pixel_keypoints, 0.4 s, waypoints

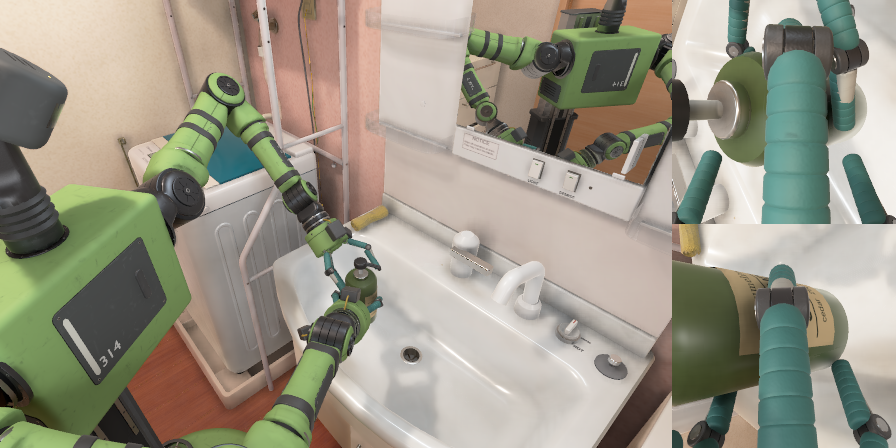R 51 181 874, 26 -3 97, 77 61 -19, 79. L 44 129 871, 55 83 -13, -84 55 -3, 102. Camera 734, -4 -81 -59

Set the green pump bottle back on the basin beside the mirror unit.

R510644499507602497538641500 L489519499502604500535571499
